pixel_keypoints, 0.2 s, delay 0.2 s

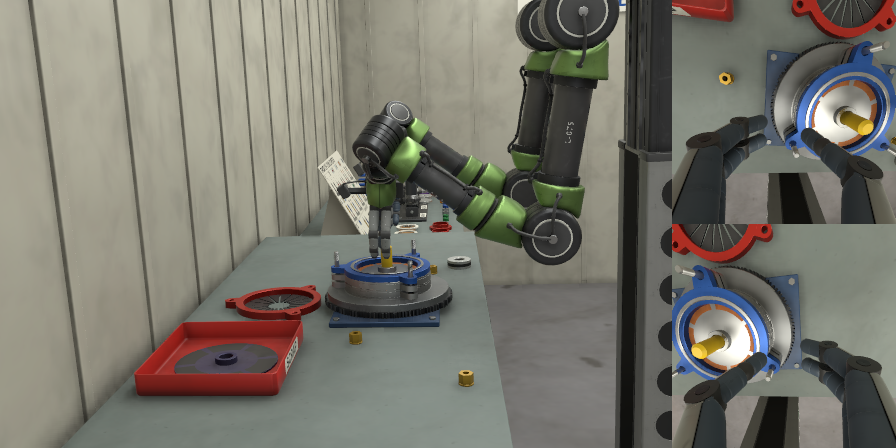R 123 -10 1773, -1 99 11, 13 -11 99, 36, tips 0 -27 145, 12 26 146, -12 26 146. L 90 44 1532, 2 95 31, 13 -31 94, 36, tips 0 27 146, 12 -26 146, -12 -26 146. Base. Camera 519, -6 -98 -20

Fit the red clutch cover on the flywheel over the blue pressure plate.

R553414500552494502553490498t500500500i500500501m500500501 L544444500546519514542545485t500527504i500470504m500470504 B500500500
